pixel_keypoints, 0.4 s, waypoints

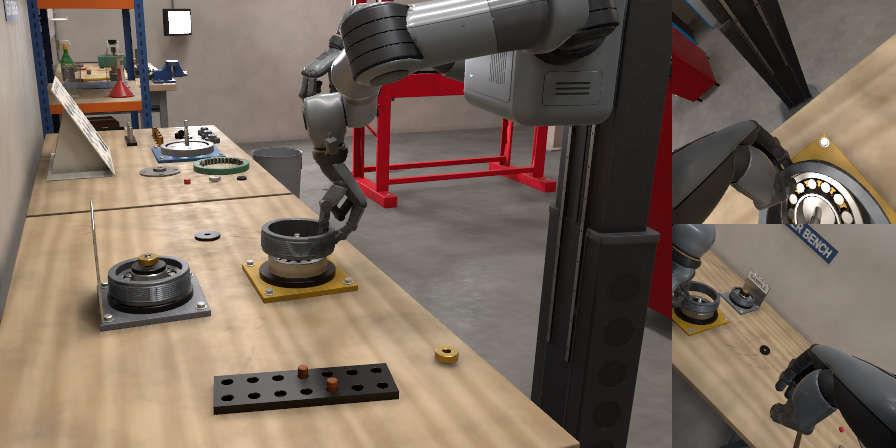R -33 -279 1631, -1 95 31, -89 14 -44, 17, tips 17 30 124, 25 63 125, 6 63 125, -13 40 67. L -10 17 1292, -42 90 13, -84 -33 -43, 8, tips 17 -33 123, 25 -58 124, 6 -58 125, -14 -43 56. Camera 492, 0 -95 -30

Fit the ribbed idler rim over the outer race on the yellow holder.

R486246500491323499480323501t501500500i500500500r500500500 L524431504490511505499517502t504464481i498520491m500521488r500500500
